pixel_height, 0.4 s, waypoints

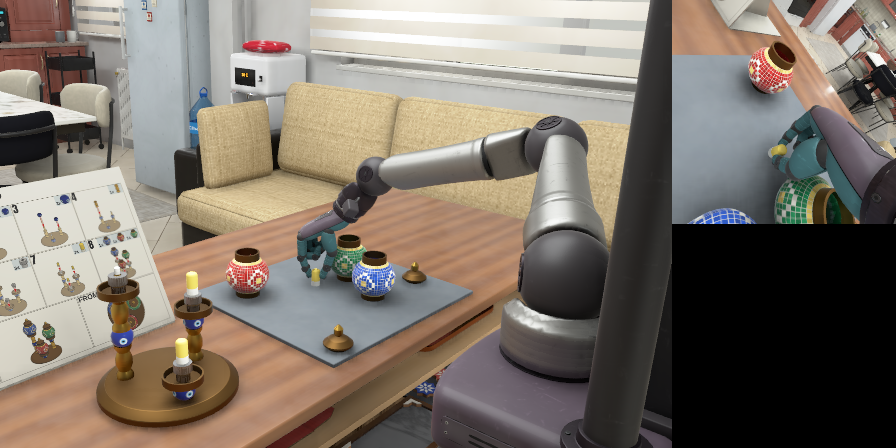R -29 531 1289, 0 100 0, -98 0 22, 4, tips 15 33 124, 16 59 125, 7 44 72, -10 40 63, -21 39 57. Base. Camera 566, 1 31 95, 100 -2 0

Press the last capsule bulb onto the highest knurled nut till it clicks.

R310262061500500500496t501511497i502488496m500500496r500500496l501501497 B500501500
